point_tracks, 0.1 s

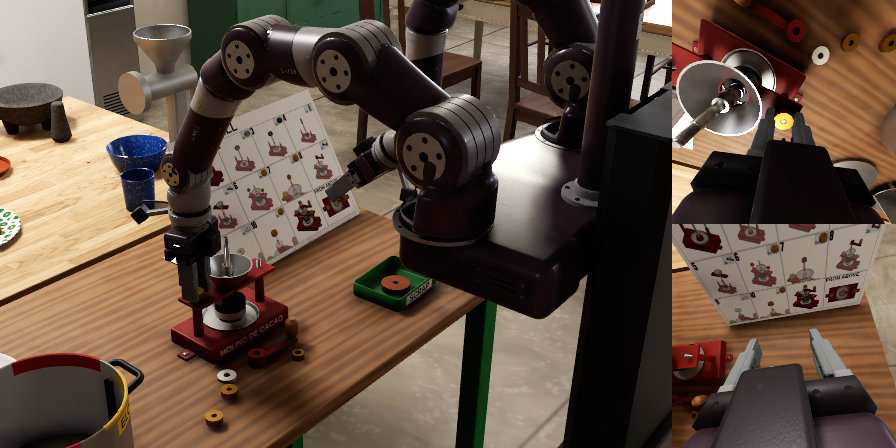R 19 -72 1769, -57 43 70, 61 -36 71, 70. L -237 110 1550, 0 89 46, -40 42 -81, 27. Base. Camera 1786, 0 -89 -45
0: (383.0, 155.8, 1.685)
1: (330.9, 193.2, 1.737)
2: (358.8, 178.0, 1.801)
10: (190.2, 224.7, 1.495)
11: (187.8, 294.4, 1.531)
12: (202.3, 281.4, 1.569)
base: (0.000, 0.000, 0.000)

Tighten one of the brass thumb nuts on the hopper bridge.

0: (383.0, 155.7, 1.685)
1: (331.0, 193.2, 1.737)
2: (358.8, 178.0, 1.801)
10: (190.1, 224.7, 1.495)
11: (189.5, 292.8, 1.536)
12: (200.7, 283.0, 1.564)
